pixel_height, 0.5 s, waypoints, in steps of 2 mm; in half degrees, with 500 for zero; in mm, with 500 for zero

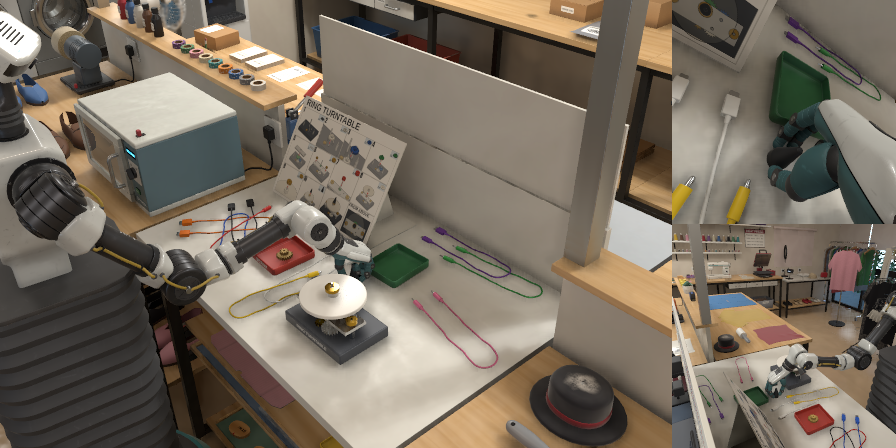R -7 1080 1396, 0 100 0, 90 1 44, 18, tips 15 31 124, 23 64 125, 6 64 124, -10 40 63, -21 39 57. Camera 1955, -2 55 83, 100 5 0

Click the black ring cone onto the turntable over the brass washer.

R350252478500494500485t502519494i498490497m500491497r500500495l501501497
